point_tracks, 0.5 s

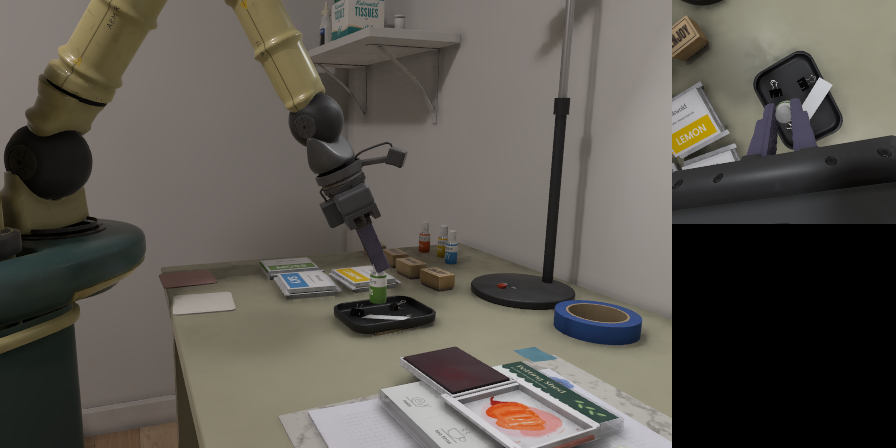R 63 54 799, 41 89 22, 13 18 -97, 16. Camera 285, 1 -98 -18
0: (345.0, 186.7, 0.773)
1: (375.1, 256.7, 0.817)
2: (380.3, 262.7, 0.782)

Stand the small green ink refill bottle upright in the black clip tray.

0: (345.4, 187.7, 0.774)
1: (375.8, 258.0, 0.815)
2: (380.1, 263.0, 0.786)
